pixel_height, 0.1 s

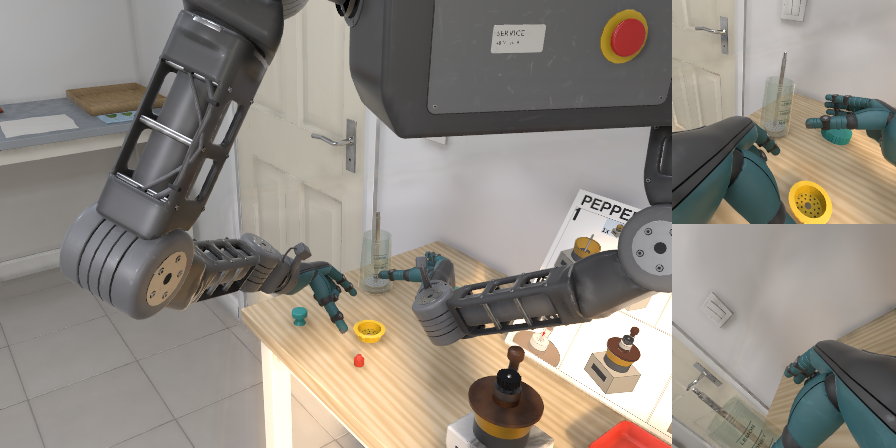R 144 543 1005, -56 24 79, 82 -1 58, 96, tips 15 -12 123, 21 106 124, 4 106 125, -13 107 122. L 25 580 913, 66 75 -11, -17 1 -99, 72, tips 15 12 123, 16 -106 123, 6 -43 75, -10 -41 66. Base. Camera 635, 0 41 91, 100 -1 0

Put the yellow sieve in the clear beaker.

R405265090500500500498t500505501i500495501m500495500r500495500 L348309051500500500485t500489501i500512502m500500500r500500500 B500500500
